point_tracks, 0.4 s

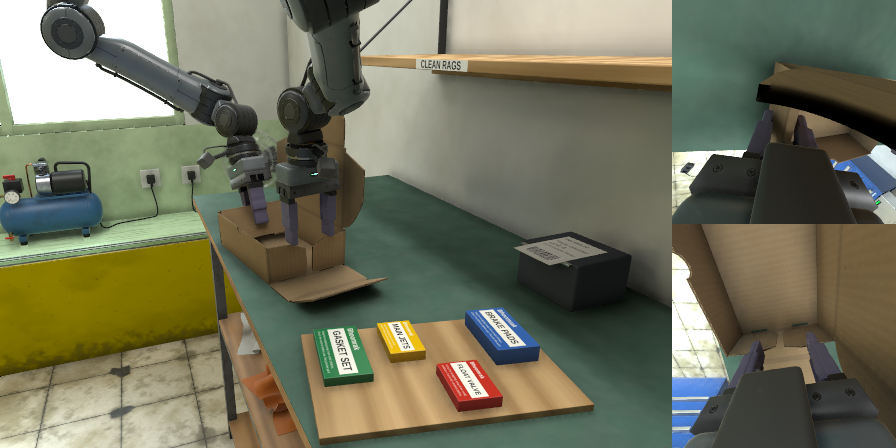R -45 14 884, 2 94 33, 83 -20 51, 61. L -163 -10 1068, 21 98 0, 48 -11 -87, 32. Base. Camera 378, -1 -95 -32
0: (306.2, 162.6, 0.844)
1: (288.2, 236.3, 0.864)
2: (328.9, 226.4, 0.905)
10: (244.1, 161.6, 1.068)
11: (260.8, 216.7, 1.045)
12: (252.1, 219.6, 1.090)
base: (0.000, 0.000, 0.000)

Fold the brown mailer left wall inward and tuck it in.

0: (307.7, 170.2, 0.846)
1: (288.5, 243.6, 0.863)
2: (329.6, 234.1, 0.906)
10: (247.5, 163.2, 1.053)
11: (262.2, 221.4, 1.043)
12: (252.2, 220.7, 1.091)
